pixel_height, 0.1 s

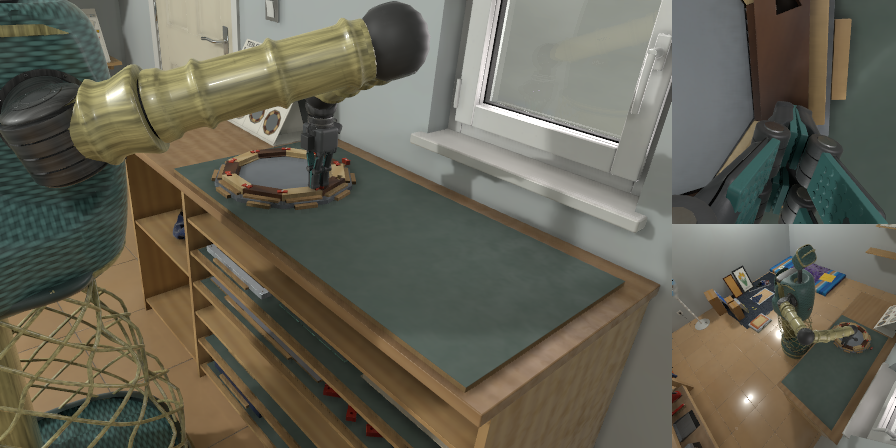R -18 562 1305, 0 100 0, 62 0 -78, 0. Base. Camera 625, 2 46 89, 100 -5 0

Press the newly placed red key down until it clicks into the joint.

R318180061500500500500
